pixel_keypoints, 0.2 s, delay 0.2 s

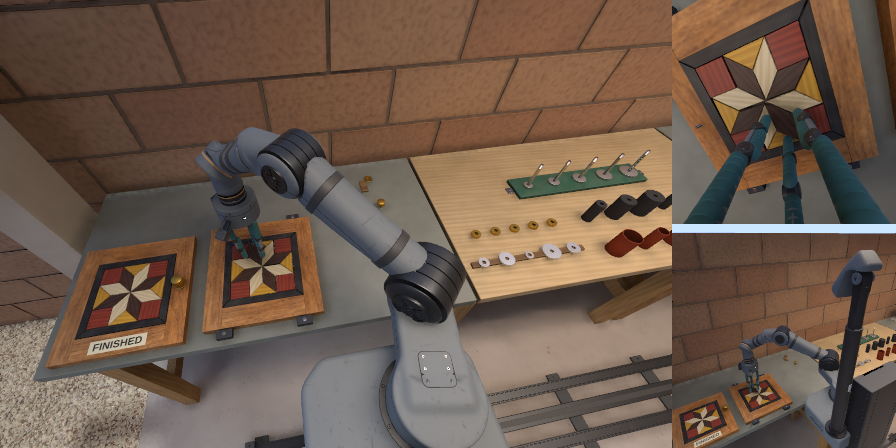R -233 72 857, 5 68 73, -85 41 -33, 41. Base. Head -10 52. Camera 768, 0 -62 -79

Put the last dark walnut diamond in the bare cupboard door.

R407495505426532504409544508 B500500500 E499500
